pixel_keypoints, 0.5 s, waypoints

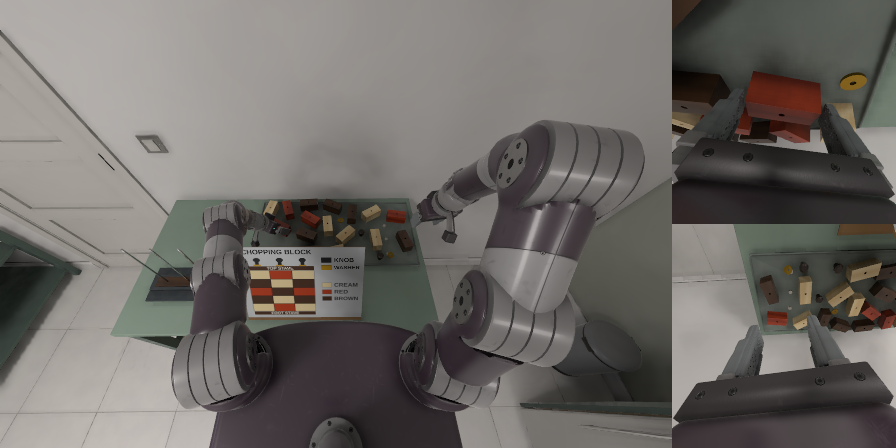R 266 -9 726, -5 32 95, -99 13 -9, 56. L -261 13 1083, 27 13 95, -86 -41 30, 94. Base. Head 0 54. Camera 940, 0 -58 -81

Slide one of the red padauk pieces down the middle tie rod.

R605471500 L427501512433498510452514511 B500500500 E501500
